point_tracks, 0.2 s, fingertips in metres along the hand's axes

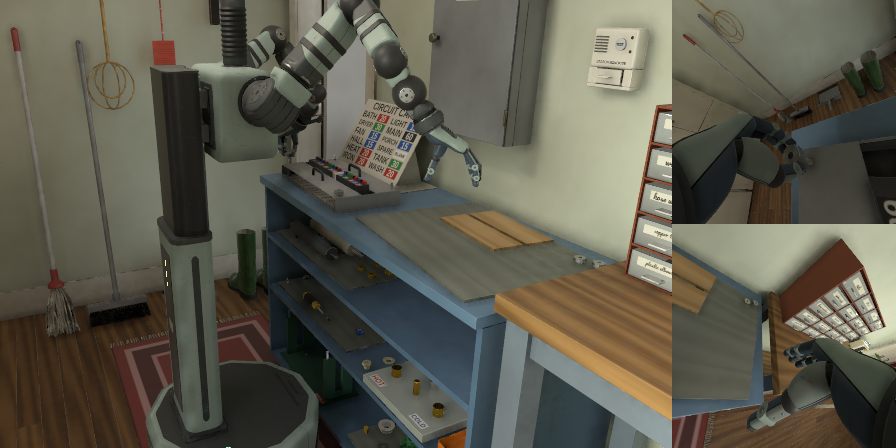R 243 -96 1228, -1 94 33, 98 8 -20, 81, tips 13 -10 103, 18 89 104, 3 90 105, -11 90 102. L -176 -260 2133, -1 94 33, 88 17 -45, 20, tips 13 -20 104, 21 -53 106, 6 -53 105, -8 -36 47. Base. Camera 566, 1 -94 -33
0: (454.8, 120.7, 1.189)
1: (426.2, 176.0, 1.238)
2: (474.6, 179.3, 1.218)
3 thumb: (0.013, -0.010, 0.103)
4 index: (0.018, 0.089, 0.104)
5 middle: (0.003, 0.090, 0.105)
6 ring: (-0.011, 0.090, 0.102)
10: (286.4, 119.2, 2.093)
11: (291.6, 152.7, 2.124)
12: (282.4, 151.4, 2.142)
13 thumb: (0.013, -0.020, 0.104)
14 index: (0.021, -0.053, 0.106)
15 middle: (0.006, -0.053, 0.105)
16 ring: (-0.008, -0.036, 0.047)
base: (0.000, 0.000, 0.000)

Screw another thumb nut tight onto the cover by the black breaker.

0: (454.9, 120.7, 1.189)
1: (426.2, 176.1, 1.238)
2: (474.7, 179.3, 1.218)
10: (286.8, 120.1, 2.094)
11: (290.2, 153.3, 2.128)
12: (284.4, 152.4, 2.139)
13 thumb: (0.015, -0.040, 0.098)
14 index: (0.018, -0.040, 0.101)
15 middle: (0.005, -0.046, 0.103)
16 ring: (-0.008, -0.035, 0.048)
